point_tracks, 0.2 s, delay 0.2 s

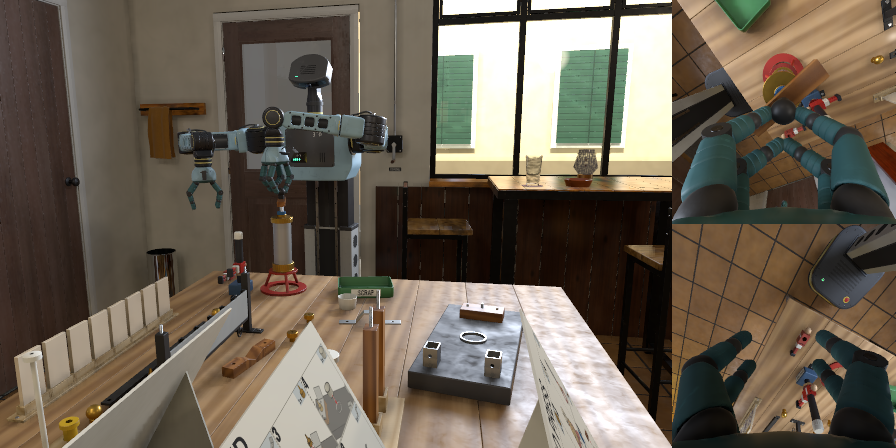R -461 -69 1846, 1 98 18, 96 -6 27, 66, tips 19 -41 131, 19 41 131, -19 41 131, -19 -41 131. L -188 -109 1644, 1 98 17, -64 14 -75, 19, tips 19 17 130, 19 -19 131, -19 -5 126, -19 5 126. Base. Camera 514, -1 -98 -18
0: (202.6, 169.6, 1.825)
1: (192.1, 204.2, 1.835)
2: (217.0, 202.9, 1.858)
3: (0.019, -0.041, 0.131)
4: (0.019, 0.041, 0.131)
5: (-0.019, 0.041, 0.131)
6: (-0.019, -0.041, 0.131)
10: (274.1, 149.8, 1.623)
11: (270.8, 188.9, 1.629)
12: (279.9, 187.7, 1.659)
13: (0.019, 0.017, 0.130)
14: (0.019, -0.019, 0.131)
15: (-0.019, -0.005, 0.126)
16: (-0.019, 0.005, 0.126)
base: (0.000, 0.000, 0.000)

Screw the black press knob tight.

0: (202.6, 169.6, 1.824)
1: (192.1, 204.2, 1.834)
2: (217.1, 202.9, 1.857)
10: (280.7, 152.2, 1.630)
11: (278.1, 190.4, 1.654)
12: (285.5, 190.5, 1.649)
13: (0.019, -0.005, 0.121)
14: (0.019, 0.013, 0.115)
15: (-0.019, 0.011, 0.117)
16: (-0.019, -0.011, 0.117)
